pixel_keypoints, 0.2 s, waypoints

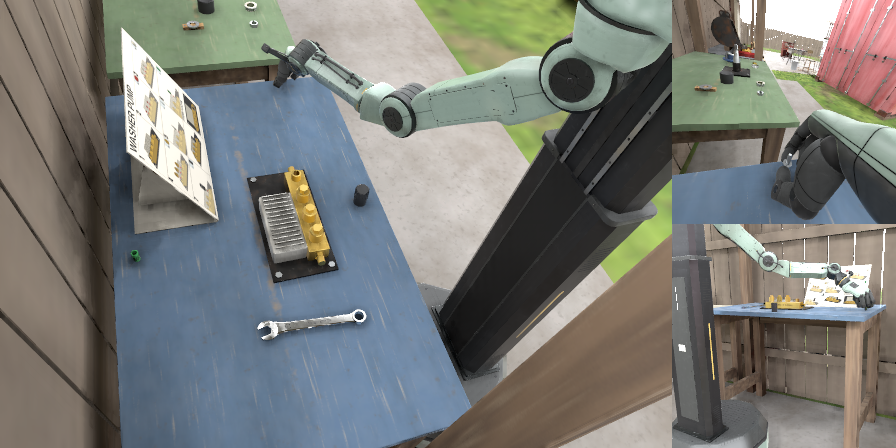R -176 -447 1492, -49 40 78, 25 -79 56, 1, tips 22 40 128, 25 67 131, 8 52 81, -14 50 72. Base. Camera 1817, 11 -59 -80

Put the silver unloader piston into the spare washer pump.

R459240480442280484443277481t501506498i501495498m500500497r500501497 B500500500
